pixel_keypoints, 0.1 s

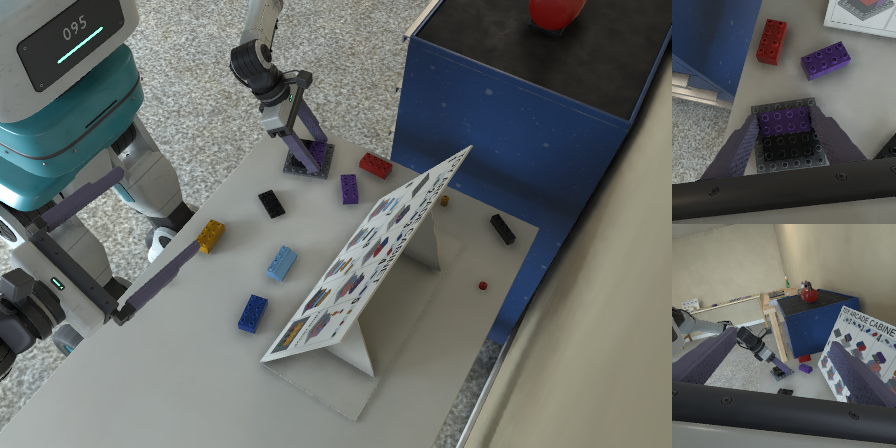R -240 -13 850, 59 -60 53, 72 69 -1, 128. L -41 -152 1371, 45 58 68, -18 80 -57, 72. Base. Camera 1824, 4 -57 -82

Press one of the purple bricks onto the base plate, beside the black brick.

R244572500 L452332500476418498484367501
